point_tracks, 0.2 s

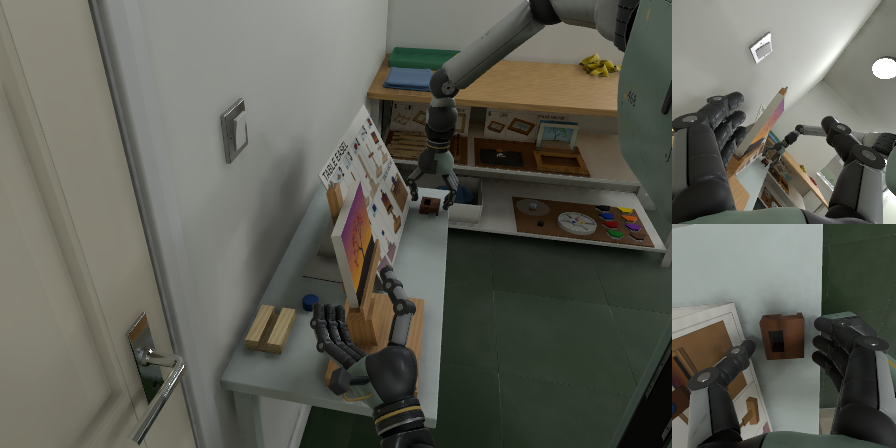R 259 -71 1382, -1 84 55, 96 15 -22, 67, tips 0 -43 145, 23 42 147, 0 42 147, -23 42 147. L 30 100 693, -28 -82 51, 71 -53 -46, 90, tips 0 55 145, 23 -53 147, 0 -53 147, -23 -52 147. Base. Camera 727, 0 -84 -54
0: (435.2, 156.8, 1.316)
1: (414.2, 194.6, 1.392)
2: (446.4, 199.1, 1.372)
3: (0.000, -0.043, 0.145)
4: (0.023, 0.042, 0.147)
5: (0.000, 0.042, 0.147)
6: (-0.023, 0.042, 0.147)
10: (386.1, 382.2, 0.633)
11: (387.7, 277.3, 0.668)
12: (328.8, 314.5, 0.719)
13: (0.000, 0.055, 0.145)
14: (0.023, -0.053, 0.147)
15: (0.000, -0.053, 0.147)
16: (-0.023, -0.052, 0.147)
base: (0.000, 0.000, 0.000)

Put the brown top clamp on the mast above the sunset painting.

0: (434.7, 160.9, 1.323)
1: (414.3, 198.3, 1.398)
2: (445.1, 202.8, 1.379)
3: (0.000, -0.041, 0.145)
4: (0.023, 0.040, 0.147)
5: (0.000, 0.040, 0.147)
6: (-0.023, 0.040, 0.147)
10: (386.2, 382.2, 0.633)
11: (388.0, 277.1, 0.668)
12: (328.8, 314.5, 0.719)
16: (-0.023, -0.053, 0.147)
